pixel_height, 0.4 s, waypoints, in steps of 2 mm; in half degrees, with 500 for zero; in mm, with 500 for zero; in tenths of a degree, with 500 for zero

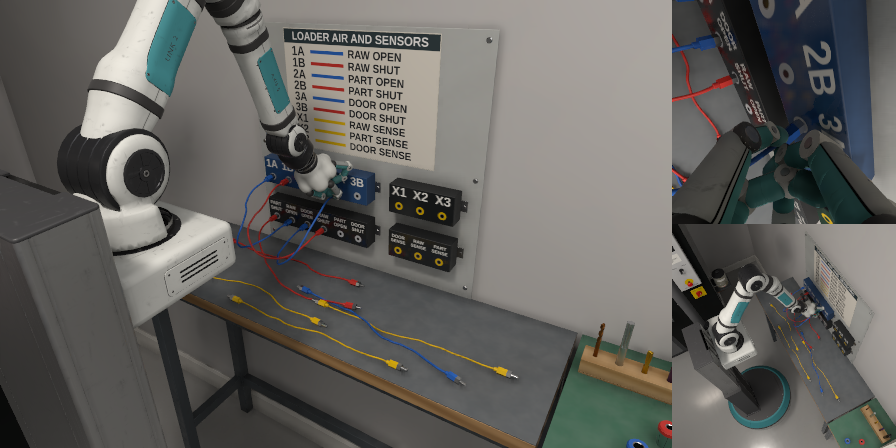R -30 518 1172, 35 75 56, 93 -21 -30, 14, tips 0 -8 145, -14 4 120, 15 22 108, -7 9 147, 20 7 92. Base. Camera 1646, -2 46 89, 100 4 0

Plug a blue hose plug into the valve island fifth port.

R331191565501500499503t500518488i500500498m500500500r517496493l500500502 B501500500
